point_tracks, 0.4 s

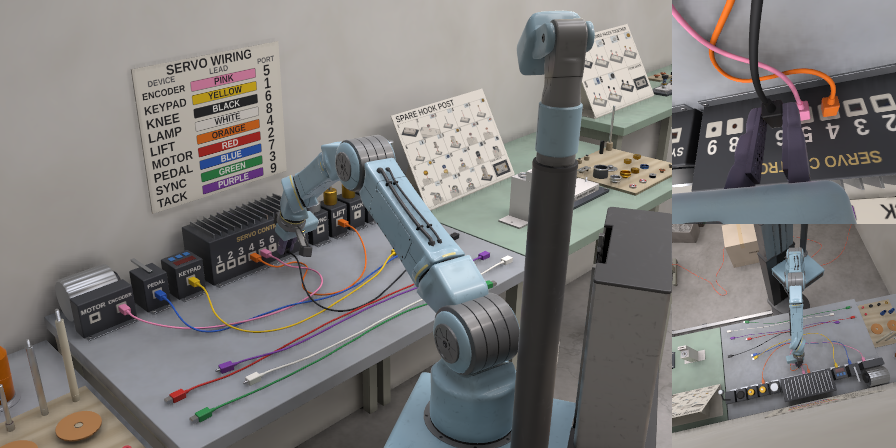R -131 61 1888, -24 71 66, -75 30 -59, 16. Base. Camera 1705, -3 -91 -41
0: (292.2, 213.0, 1.808)
1: (287.9, 245.2, 1.898)
2: (276.6, 249.7, 1.877)
base: (0.000, 0.000, 0.000)

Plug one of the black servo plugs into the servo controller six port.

0: (289.9, 216.3, 1.836)
1: (283.3, 248.8, 1.922)
2: (277.0, 251.3, 1.910)
